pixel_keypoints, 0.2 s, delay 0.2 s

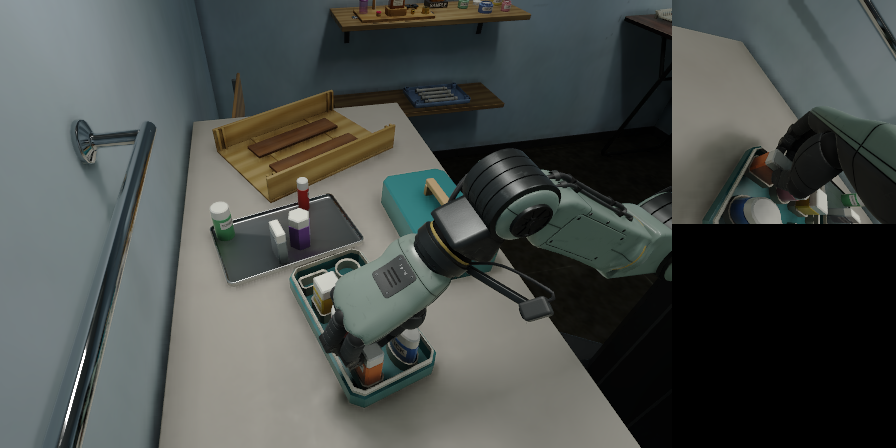R 39 157 524, -11 61 79, -91 26 -33, 19, tips 18 35 148, 30 73 149, 8 74 150, -13 52 67. Base. Camera 553, 0 -74 -67

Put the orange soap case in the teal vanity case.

R547633530536686520521695530t504525492i498488495m499489496r500500500 B500500500
